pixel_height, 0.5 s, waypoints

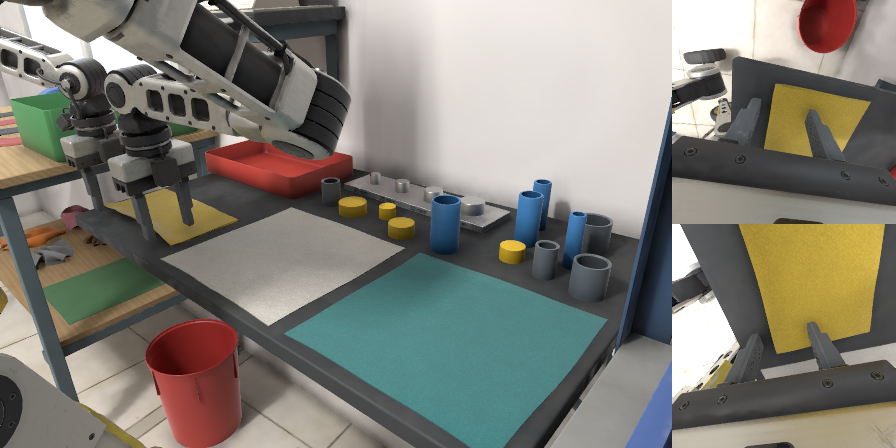R -274 311 719, 3 100 4, 70 -5 71, 55. L -410 310 852, 3 100 3, 70 -5 71, 55. Base. Camera 335, -2 41 91, 100 4 0

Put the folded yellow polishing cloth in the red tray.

R167220030500500500500 L115193030 B500500500
